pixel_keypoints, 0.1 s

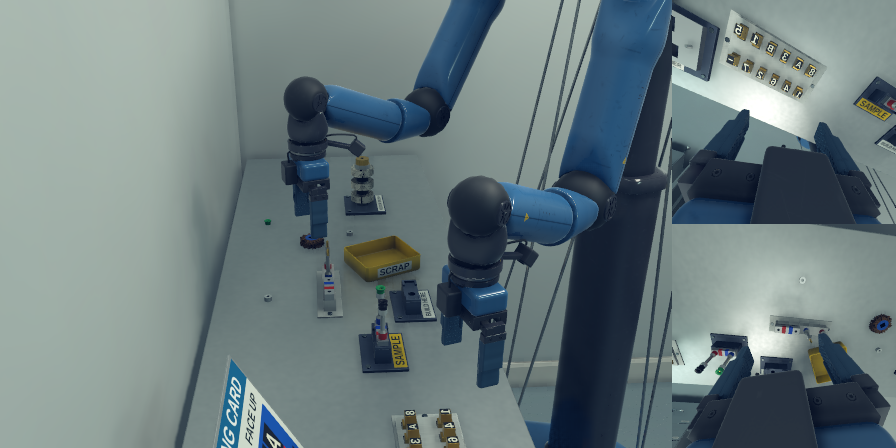R -47 -8 1328, 2 91 42, -32 -39 86, 94. L 182 180 1003, 2 91 42, -32 -39 86, 94. Base. Camera 735, -2 -91 -42

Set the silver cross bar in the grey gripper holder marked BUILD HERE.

R472398500484510500466474500 L637579500613661500653729500 B506503507
